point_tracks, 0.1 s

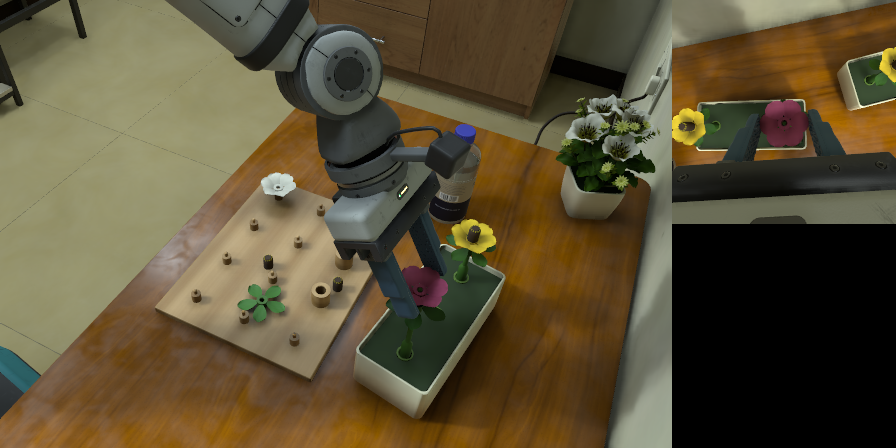R 81 58 580, 39 80 45, -54 59 -60, 51. Camera 631, 4 -69 -72
0: (373.7, 178.6, 0.526)
1: (434.9, 259.6, 0.601)
2: (401.3, 308.0, 0.558)

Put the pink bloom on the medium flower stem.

0: (372.8, 186.7, 0.533)
1: (432.9, 266.6, 0.607)
2: (400.8, 313.2, 0.566)
